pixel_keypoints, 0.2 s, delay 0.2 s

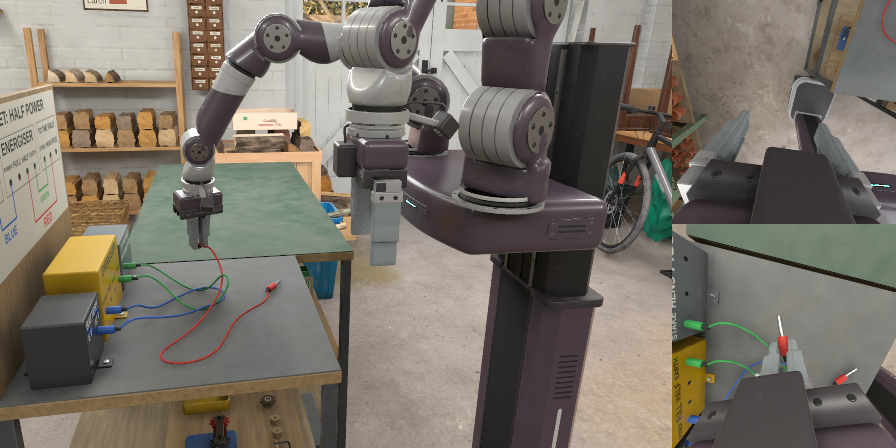R -309 39 1218, -11 89 44, 81 -18 55, 13. L 42 17 644, -2 95 31, -17 -31 94, 94. Base. Camera 517, 2 -95 -31

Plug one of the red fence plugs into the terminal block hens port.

R348452520342528512347523512 L539369499524498500547546500 B500500500
